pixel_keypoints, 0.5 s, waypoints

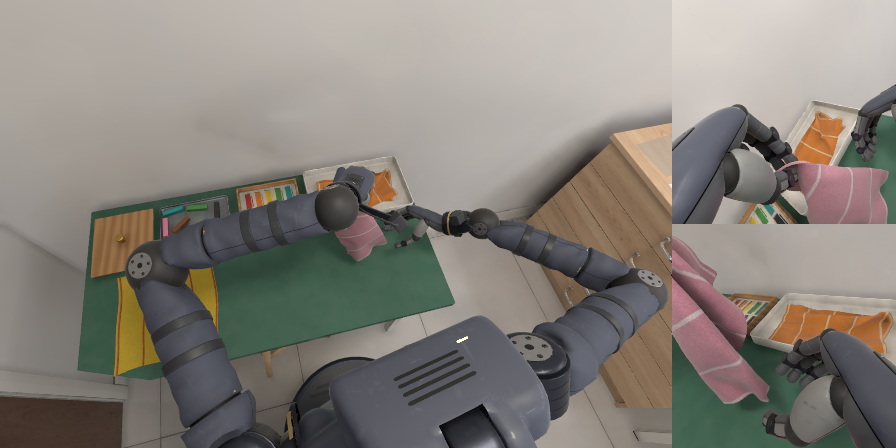R 151 30 924, -71 59 38, -44 -80 41, 40, tips 15 19 124, 21 74 125, 4 74 125, -13 75 121, -28 77 109. L 53 -50 763, 3 33 94, -33 89 -30, 1, tips 15 -40 124, 21 -55 126, 4 -56 126, -13 -50 122, -27 -53 110. Base. Camera 924, 3 -47 -88

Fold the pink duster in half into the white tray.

R574482490543535492533511488t500501500i500499500m501499499r500499500l500499500 L526427500522469501524460499t500500500i500501499m500500500r500500500l500500500 B500500500
